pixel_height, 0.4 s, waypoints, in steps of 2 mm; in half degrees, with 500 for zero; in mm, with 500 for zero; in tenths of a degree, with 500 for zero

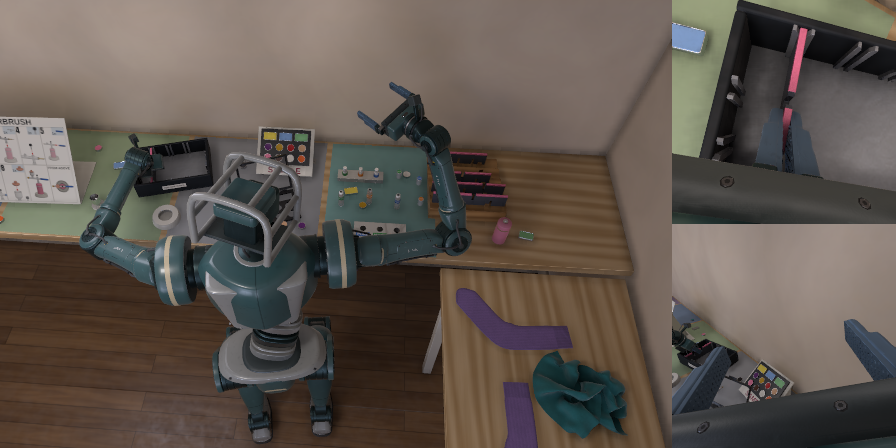R 104 1080 1148, -66 7 75, 72 -24 65, 110. L -654 1534 1305, -11 84 53, 98 0 19, 5. Base. Camera 2424, -1 82 57, 100 1 0

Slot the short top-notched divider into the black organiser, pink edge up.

L151167445500500500510 B500500500
